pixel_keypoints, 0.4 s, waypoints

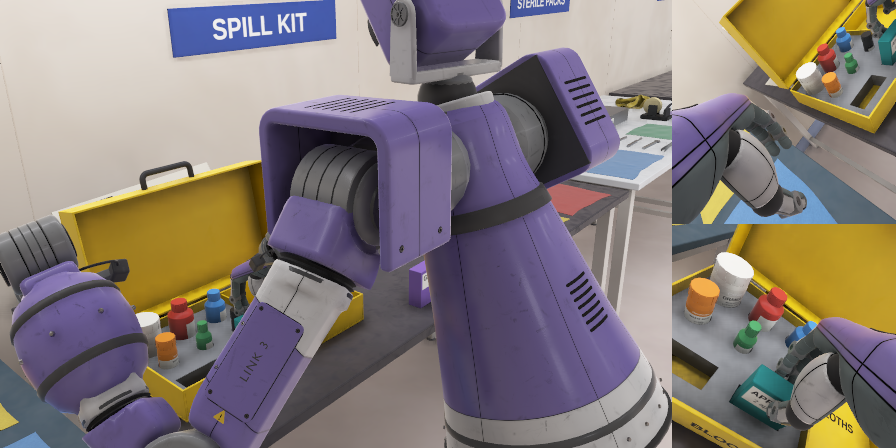R -150 168 1150, 3 93 36, -74 -22 63, 20, tips 15 29 125, 24 64 126, 6 63 125, -10 43 56. L -339 180 838, 3 94 35, 38 31 -87, 50, tips 15 -14 124, 24 -79 125, 6 -80 125, -10 -40 66. Base. Camera 649, -4 -94 -35

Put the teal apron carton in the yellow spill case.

R413554503422646507413640499t501508497i499495498m500495499r500500500 L228578499245720502244684497t500500500i500500500m500500500r500500500 B499500500
